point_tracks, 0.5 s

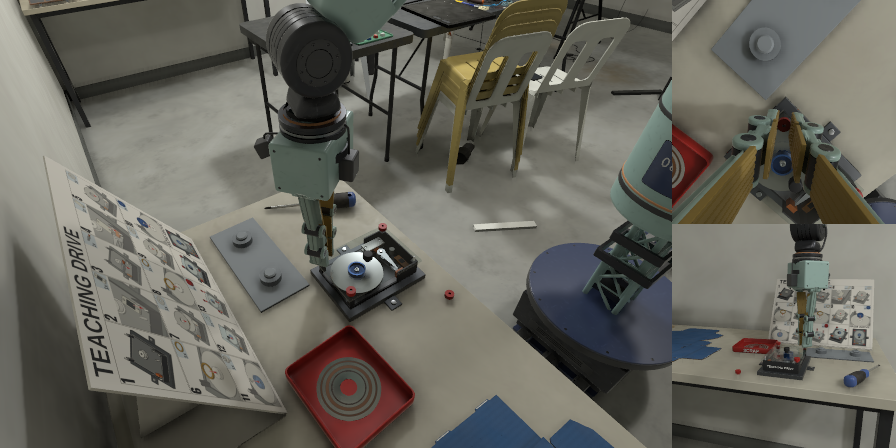R -25 44 697, 2 73 68, 32 -65 69, 14. Base. Camera 1360, -3 -73 -68
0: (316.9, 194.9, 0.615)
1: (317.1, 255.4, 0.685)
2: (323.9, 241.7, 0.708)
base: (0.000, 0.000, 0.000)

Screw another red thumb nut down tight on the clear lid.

0: (316.7, 194.7, 0.615)
1: (313.1, 250.6, 0.693)
2: (327.8, 245.6, 0.701)
